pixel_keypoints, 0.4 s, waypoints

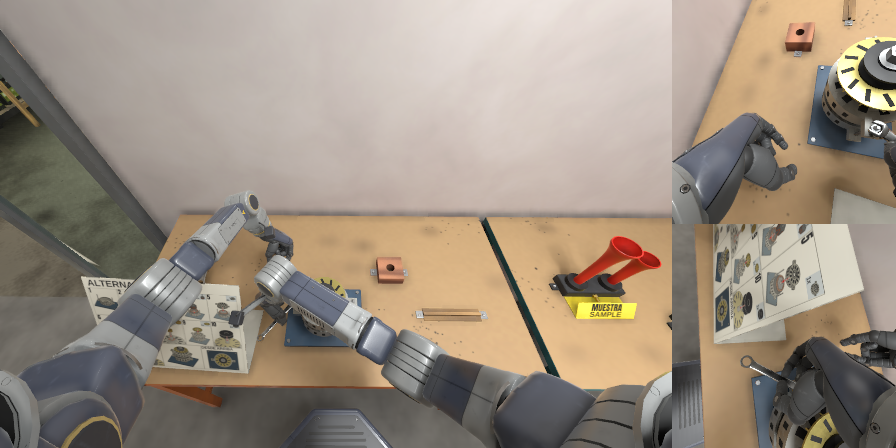R -155 257 722, 26 81 53, -69 -22 69, 1, tips 18 34 107, 19 54 108, 7 45 63, -10 43 56, -22 42 51. L -179 128 839, -15 91 39, -75 15 -64, 14, tips 15 -26 124, 15 -68 125, 7 -43 74, -10 -41 66, -22 -39 59. Base. Head 0 50. Camera 838, 0 -64 -77

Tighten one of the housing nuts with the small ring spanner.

R423594501442641504440637497t501508496i500496498m500500501r500500500l501500500 L445508500438560504446558497t500500501i500501500m499500500r500500500l501501500 B500500500
